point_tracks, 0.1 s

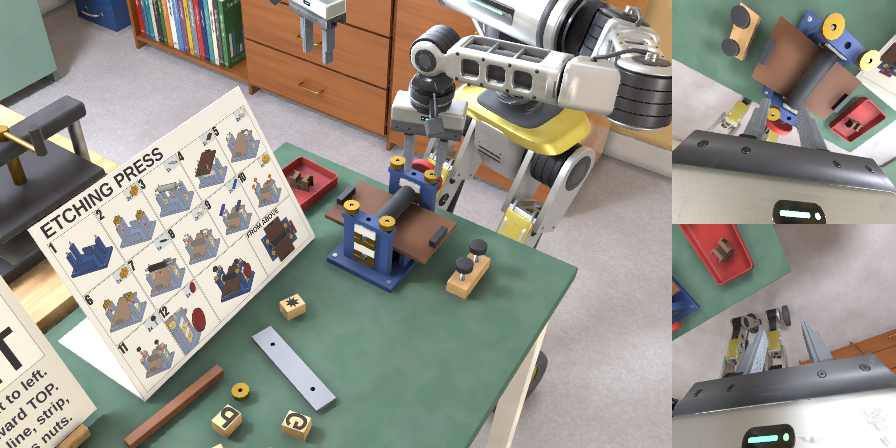R -35 -333 1419, 0 74 68, -66 -51 56, 48. L 144 -97 1210, -1 74 68, -96 -18 19, 38. Base. Camera 1761, 0 -73 -68
0: (315.8, -9.1, 1.338)
1: (328.6, 57.0, 1.400)
2: (305.8, 43.5, 1.438)
10: (429.5, 102.0, 1.129)
11: (405.2, 161.0, 1.216)
12: (440.3, 167.0, 1.204)
base: (0.000, 0.000, 0.000)

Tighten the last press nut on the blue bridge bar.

0: (315.7, -9.1, 1.338)
1: (328.4, 56.9, 1.400)
2: (305.6, 43.5, 1.438)
10: (437.5, 102.5, 1.157)
11: (413.8, 164.6, 1.235)
12: (447.3, 160.8, 1.243)
